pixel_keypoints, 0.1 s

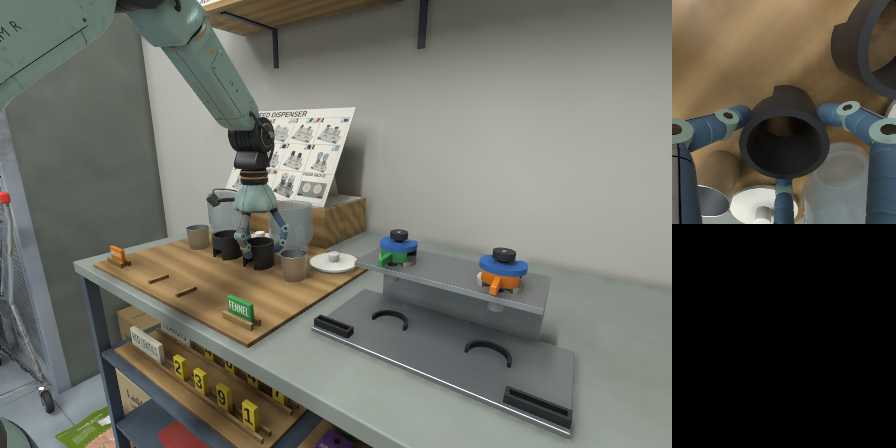R -179 55 780, 0 97 25, 34 -24 91, 65, tips 0 -40 144, 35 20 144, -36 20 144. Base. Camera 311, 0 -96 -26

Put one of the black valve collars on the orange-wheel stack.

R419456499413540508430526491t500516496i479489494m520488494 B500500500
